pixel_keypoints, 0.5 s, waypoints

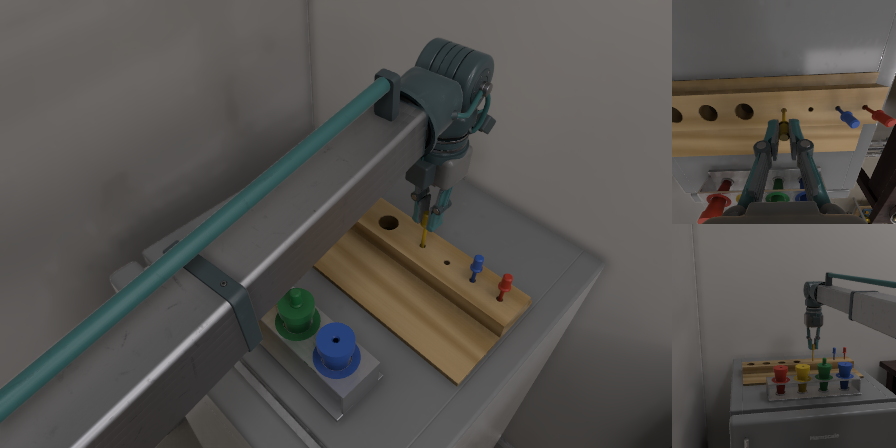R 134 -12 750, 1 68 74, 70 52 -49, 12. Camera 652, -1 -68 -74

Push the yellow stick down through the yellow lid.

R549331367534439384550455385
